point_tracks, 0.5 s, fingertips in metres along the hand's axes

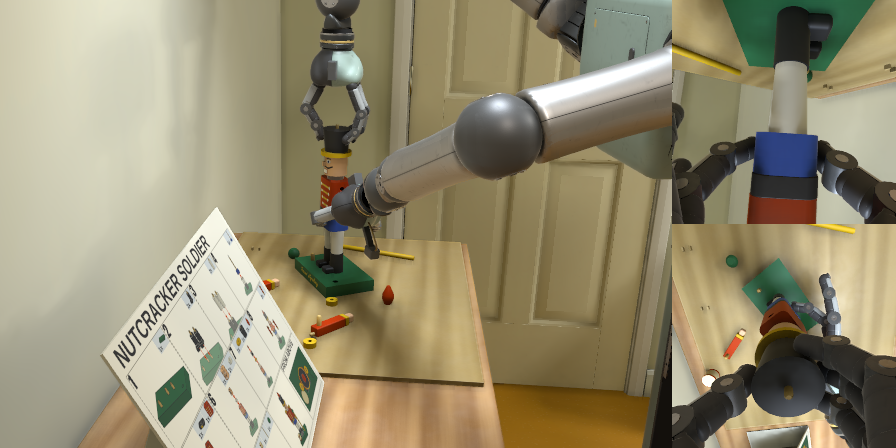R 0 -164 1406, -1 95 32, 99 6 -14, 39, tips 0 -27 144, 23 16 144, 0 30 147, -23 23 146. L -1 -8 1455, -36 21 91, -92 11 -39, 33, tips 0 27 144, 23 -79 145, 0 -24 146, -23 -79 145. Base. Camera 590, 2 -95 -32
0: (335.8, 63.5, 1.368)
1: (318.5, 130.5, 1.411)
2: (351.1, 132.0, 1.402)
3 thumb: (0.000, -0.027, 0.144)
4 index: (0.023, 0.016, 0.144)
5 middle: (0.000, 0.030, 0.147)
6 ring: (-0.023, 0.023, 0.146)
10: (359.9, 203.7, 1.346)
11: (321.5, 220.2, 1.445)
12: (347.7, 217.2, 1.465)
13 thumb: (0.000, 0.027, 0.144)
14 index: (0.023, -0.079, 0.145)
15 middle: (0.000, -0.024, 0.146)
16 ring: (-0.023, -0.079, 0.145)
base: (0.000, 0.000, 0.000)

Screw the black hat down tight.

0: (335.6, 63.6, 1.367)
1: (329.5, 129.0, 1.425)
2: (339.4, 133.9, 1.386)
3 thumb: (0.000, 0.001, 0.133)
4 index: (0.023, 0.010, 0.142)
5 middle: (0.000, 0.006, 0.140)
6 ring: (-0.023, 0.009, 0.142)
10: (359.6, 204.1, 1.347)
11: (324.9, 220.2, 1.449)
12: (343.9, 218.0, 1.463)
13 thumb: (0.000, -0.001, 0.132)
15 middle: (0.000, 0.019, 0.123)
